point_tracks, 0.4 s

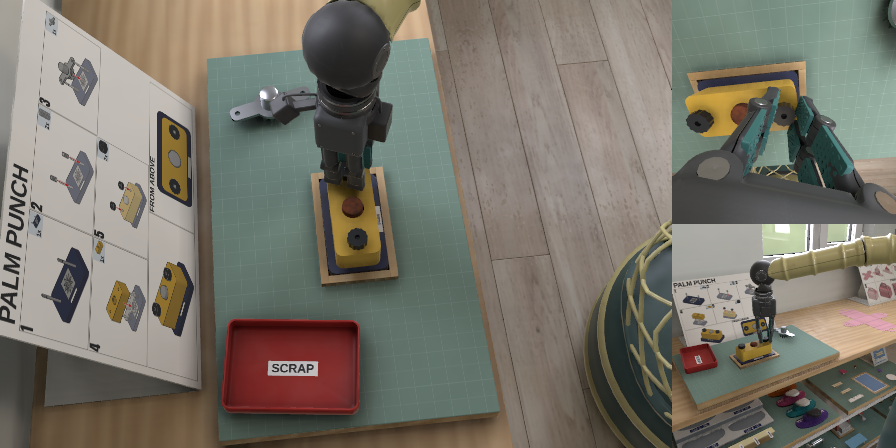R 15 -74 999, 2 45 89, 29 -86 43, 21. Camera 964, -3 -45 -89
0: (346.2, 108.6, 0.892)
1: (342.6, 177.8, 0.991)
2: (351.8, 150.5, 1.008)

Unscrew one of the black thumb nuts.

0: (346.5, 109.1, 0.892)
1: (341.1, 183.4, 0.987)
2: (353.8, 146.0, 1.012)
